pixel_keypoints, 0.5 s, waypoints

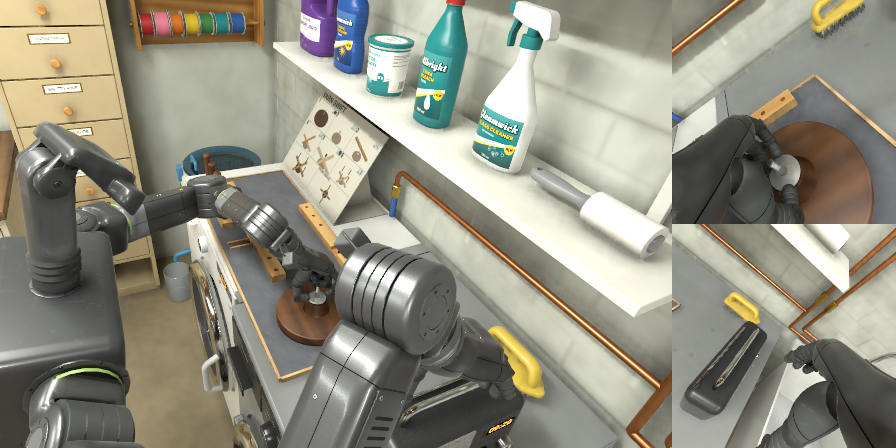R 116 186 504, -8 82 57, 89 -19 41, 96, tips 15 -12 123, 21 106 124, 4 106 125, -13 107 122, -28 104 102. L -42 166 993, -3 89 46, -92 15 -35, 21, tips 17 -22 107, 17 -71 108, 6 -44 68, -10 -41 60, -21 -41 55. Base. Camera 762, 8 -82 -57

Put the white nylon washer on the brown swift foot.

R627631501558772500640719500 L481543502473614503488609501t499497499i501505498m500500500r500500500l500500500 B500499500
